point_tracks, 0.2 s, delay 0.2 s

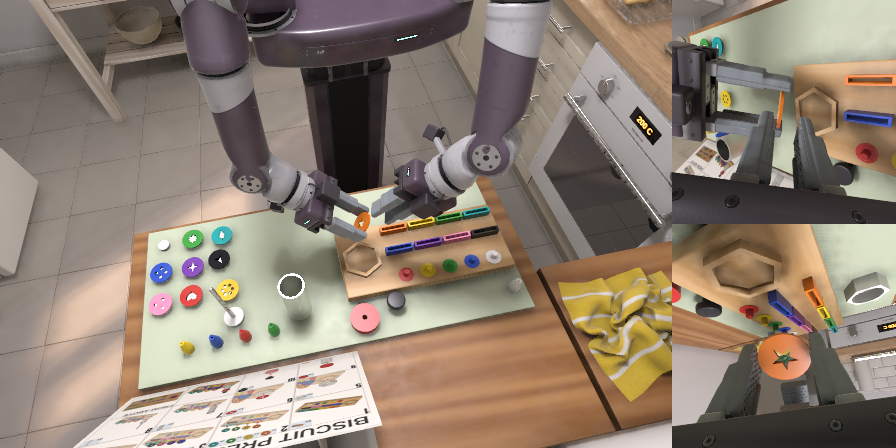R 43 -2 758, 80 39 46, 11 -84 53, 45. L 86 -22 719, -59 37 72, 80 39 46, 22. Base. Camera 776, -6 -53 -85
0: (304.4, 194.8, 0.702)
1: (356.3, 236.8, 0.741)
2: (359.1, 207.5, 0.775)
10: (435.3, 181.1, 0.633)
11: (392.0, 215.5, 0.729)
12: (374.6, 206.0, 0.710)
base: (0.000, 0.000, 0.000)

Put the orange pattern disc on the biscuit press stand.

0: (304.5, 194.7, 0.703)
1: (356.5, 235.9, 0.742)
2: (359.1, 208.0, 0.774)
10: (432.5, 183.1, 0.637)
11: (389.1, 216.4, 0.733)
12: (371.9, 207.3, 0.713)
